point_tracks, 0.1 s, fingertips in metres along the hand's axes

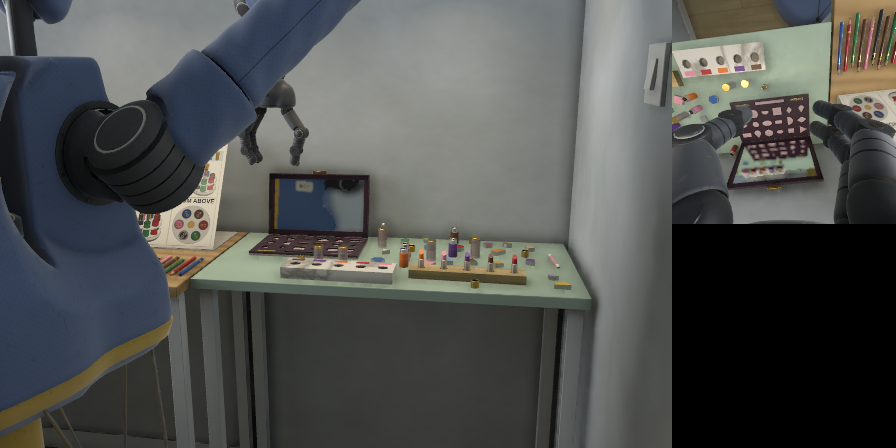R -146 -159 1532, 0 97 23, -93 -9 35, 79, tips 0 -54 177, 15 47 178, -15 47 178. Base. Camera 459, -1 -97 -24
0: (271.5, 102.5, 1.504)
1: (291.7, 155.9, 1.515)
2: (253.7, 153.7, 1.550)
3 thumb: (0.000, -0.054, 0.177)
4 index: (0.015, 0.047, 0.178)
5 middle: (-0.015, 0.047, 0.178)
base: (0.000, 0.000, 0.000)

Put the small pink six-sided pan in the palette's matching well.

0: (298.0, 102.4, 1.514)
1: (317.8, 155.2, 1.527)
2: (280.6, 153.5, 1.558)
3 thumb: (0.000, -0.050, 0.176)
4 index: (0.015, 0.042, 0.177)
5 middle: (-0.015, 0.042, 0.177)
